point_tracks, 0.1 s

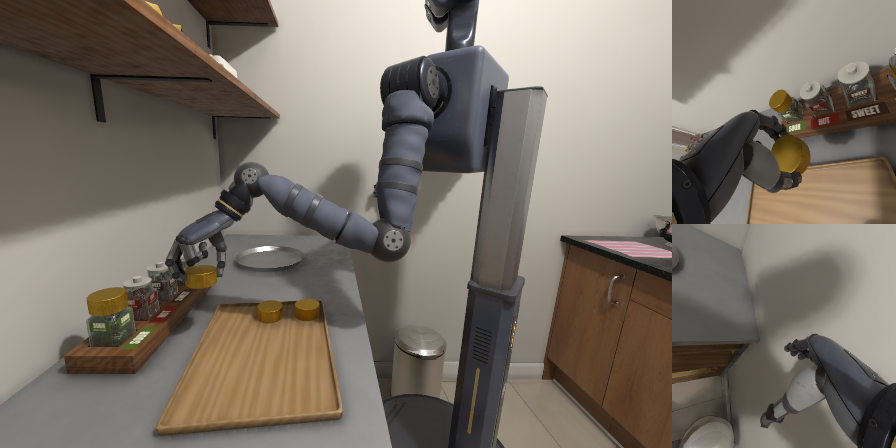R 232 -129 1392, -3 98 22, -78 -16 61, 96, tips 15 -12 123, 21 106 124, 4 106 125, -13 107 122, -28 104 102. L -282 101 622, -5 98 17, 89 -4 45, 52, tips 16 -10 125, 24 -77 125, 6 -76 125, -10 -42 56, -22 -42 51. Base. Camera 395, 2 -98 -22
0: (386.7, 168.7, 1.366)
1: (396.3, 196.3, 1.357)
2: (374.3, 193.8, 1.428)
3: (0.015, -0.012, 0.123)
4: (0.021, 0.106, 0.124)
5: (0.004, 0.106, 0.125)
6: (-0.013, 0.107, 0.122)
7: (-0.028, 0.104, 0.102)
10: (196.8, 214.6, 0.602)
11: (217.1, 270.1, 0.639)
12: (179.2, 273.9, 0.606)
13: (0.016, -0.010, 0.125)
14: (0.024, -0.077, 0.125)
15: (0.006, -0.076, 0.125)
16: (-0.010, -0.042, 0.056)
17: (-0.022, -0.042, 0.051)
base: (0.000, 0.000, 0.000)

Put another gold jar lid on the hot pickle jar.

0: (386.7, 168.8, 1.367)
1: (396.3, 196.4, 1.357)
2: (374.3, 193.9, 1.428)
10: (177.4, 207.6, 0.619)
11: (190.7, 262.9, 0.652)
12: (161.6, 266.2, 0.612)
13: (0.017, -0.033, 0.122)
14: (0.023, -0.065, 0.123)
15: (0.006, -0.064, 0.122)
17: (-0.021, -0.042, 0.051)
